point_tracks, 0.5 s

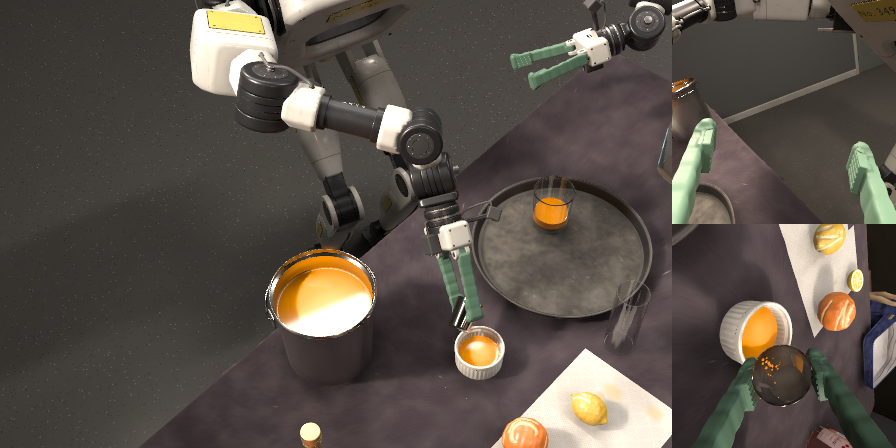R 233 155 1751, 25 96 7, 30 -1 -96, 42. L 383 -310 1988, -94 33 6, -9 -42 90, 124. Camera 1585, -7 -62 -78
0: (449.6, 245.2, 1.742)
1: (458.9, 308.8, 1.780)
2: (473.5, 311.5, 1.722)
10: (581.5, 49.5, 1.981)
11: (515.5, 59.9, 2.053)
12: (534.4, 80.0, 1.923)

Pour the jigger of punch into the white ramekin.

0: (437.0, 221.9, 1.762)
1: (452.3, 278.8, 1.817)
2: (456.4, 287.9, 1.763)
10: (581.3, 49.5, 1.981)
11: (515.3, 59.9, 2.053)
12: (534.3, 80.0, 1.923)
